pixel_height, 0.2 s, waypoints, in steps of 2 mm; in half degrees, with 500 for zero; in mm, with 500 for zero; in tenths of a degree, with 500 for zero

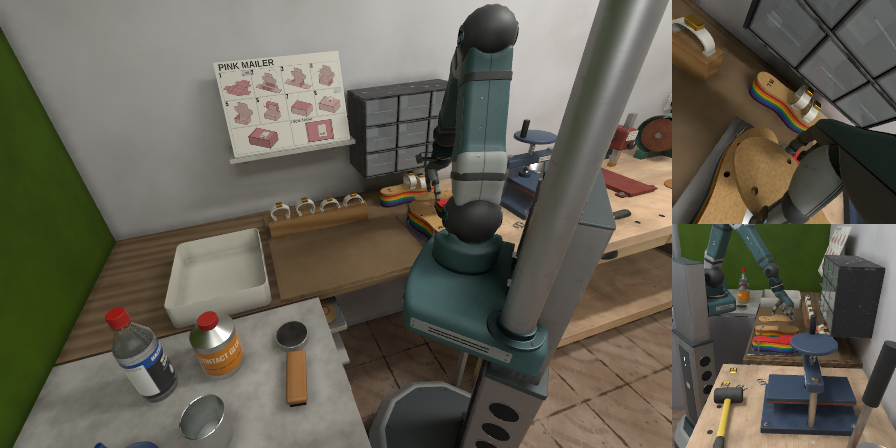R 305 529 988, 8 97 -23, -2 23 97, 59, tips 16 -3 124, 15 96 125, 7 45 62. Base. Camera 1581, -3 54 84, 100 6 0

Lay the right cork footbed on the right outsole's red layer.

R437190528509521506485t501520501i501480501m500500500 B500500500
